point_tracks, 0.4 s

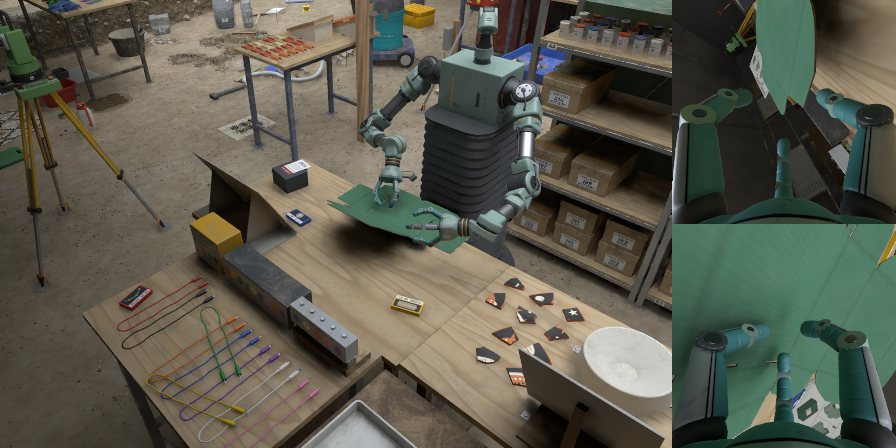R 206 -82 2133, -13 98 -12, -57 -18 -80, 42, tips 0 -27 145, 26 15 147, -26 15 147. L 264 10 1802, -91 -1 42, 20 87 45, 82, tips 0 49 147, 42 -24 147, -42 -24 147. Base. Camera 2030, -4 -80 -60
0: (390.3, 173.1, 2.148)
1: (390.5, 204.0, 2.158)
2: (382.8, 200.8, 2.108)
3: (0.000, -0.027, 0.145)
4: (0.026, 0.015, 0.147)
5: (-0.026, 0.015, 0.147)
10: (449.4, 226.4, 1.752)
11: (415.7, 238.8, 1.825)
12: (411.8, 212.5, 1.779)
13: (0.000, 0.049, 0.147)
14: (0.042, -0.024, 0.147)
15: (-0.042, -0.024, 0.147)
base: (0.000, 0.000, 0.000)

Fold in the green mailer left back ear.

0: (390.4, 175.7, 2.159)
1: (392.1, 207.0, 2.182)
2: (381.3, 202.9, 2.111)
3: (0.000, -0.065, 0.148)
10: (450.8, 231.6, 1.771)
11: (419.2, 244.7, 1.851)
12: (416.5, 215.9, 1.829)
